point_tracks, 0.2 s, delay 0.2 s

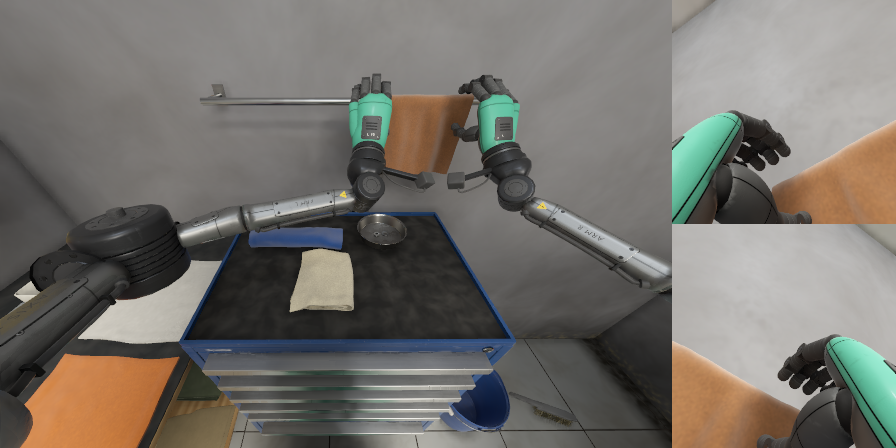R 270 -248 484, -13 -57 81, 0 -82 -58, 56, tips 15 12 124, 21 82 125, 4 82 125, -13 83 122, -27 84 109. L 91 -248 481, 13 -58 81, -1 81 58, 56, tips 15 -11 125, 21 -82 126, 4 -82 125, -13 -83 122, -28 -85 109. Base. Head 0 36. Camera 580, 0 -79 -61
0: (500.3, 119.6, 0.387)
1: (454.6, 127.1, 0.506)
2: (465.8, 88.2, 0.463)
3: (0.015, 0.012, 0.124)
4: (0.021, 0.082, 0.125)
5: (0.004, 0.082, 0.125)
6: (-0.013, 0.083, 0.122)
7: (-0.027, 0.084, 0.109)
10: (378.9, 118.7, 0.385)
11: (375.5, 126.1, 0.503)
12: (379.6, 86.7, 0.459)
13: (0.015, -0.011, 0.125)
14: (0.021, -0.082, 0.126)
15: (0.004, -0.082, 0.125)
16: (-0.013, -0.083, 0.122)
17: (-0.028, -0.085, 0.109)
base: (0.000, 0.000, 0.000)
head: (-0.001, 0.629)

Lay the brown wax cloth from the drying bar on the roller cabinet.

0: (497.0, 117.6, 0.398)
1: (452.6, 124.9, 0.517)
2: (463.6, 86.6, 0.473)
10: (378.3, 117.2, 0.396)
11: (375.1, 124.9, 0.515)
12: (379.0, 86.2, 0.471)
15: (0.004, -0.082, 0.126)
head: (-0.003, 0.629)
